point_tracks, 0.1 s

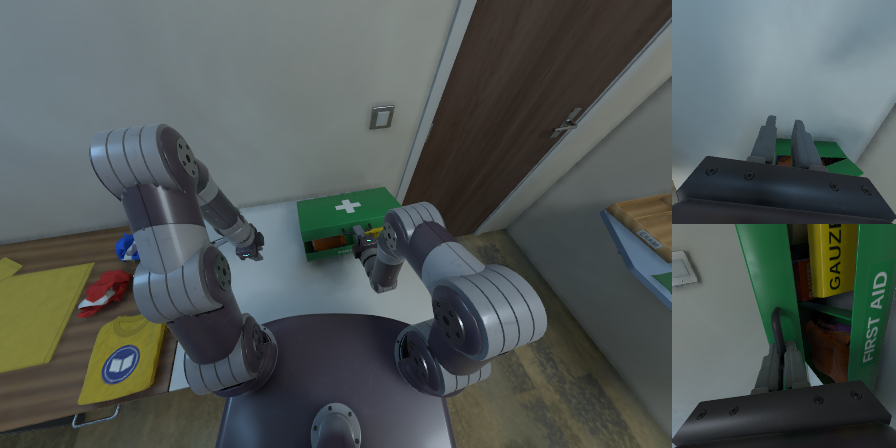R 77 24 802, -25 -60 76, 6 77 63, 10. L -262 98 751, 3 48 88, -21 -86 47, 24. Base. Head 0 54. Camera 841, 0 -58 -81
0: (368.7, 253.3, 0.711)
1: (356.4, 226.5, 0.792)
2: (356.4, 232.8, 0.811)
10: (243.0, 237.3, 0.646)
11: (256.6, 246.4, 0.761)
12: (257.1, 258.5, 0.741)
base: (0.000, 0.000, 0.000)
head: (0.001, 0.950)

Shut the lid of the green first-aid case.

0: (368.6, 258.7, 0.726)
1: (356.3, 232.1, 0.808)
2: (356.2, 237.5, 0.825)
10: (243.0, 237.2, 0.646)
11: (256.6, 246.3, 0.761)
12: (257.1, 258.4, 0.741)
head: (-0.001, 0.949)
